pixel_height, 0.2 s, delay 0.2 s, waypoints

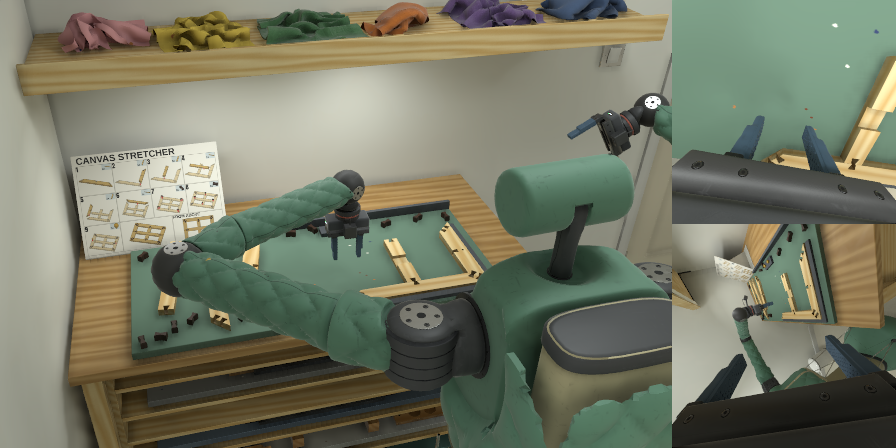R 652 807 1592, -84 50 -19, 51 86 3, 110. L 34 1063 1486, 0 100 0, 98 0 21, 54. Base. Camera 1168, 0 55 84, 100 0 0

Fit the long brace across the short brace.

R580151360 L291257104500504500500 B500500501
